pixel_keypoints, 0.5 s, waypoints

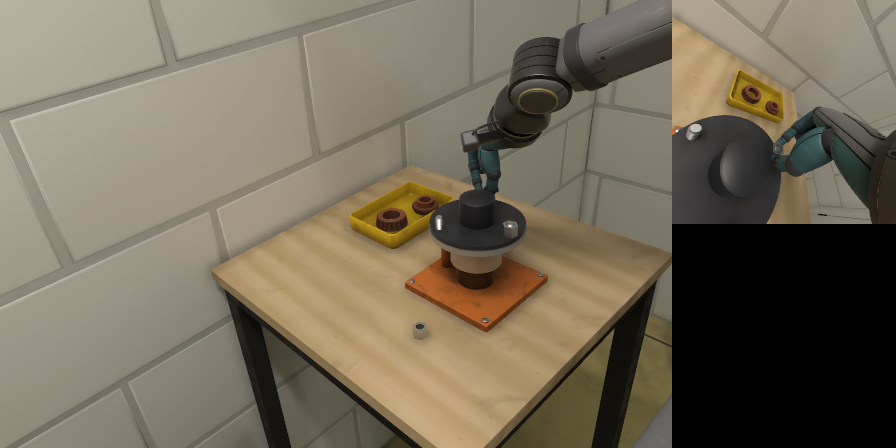R 208 -46 763, 11 85 51, -18 -49 85, 5, tips 11 27 104, 14 52 105, 6 37 54. Base. Camera 504, -12 -85 -51

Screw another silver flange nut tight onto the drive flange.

R647326500655453500635445499t499496500i500506500m500500501 B500500500
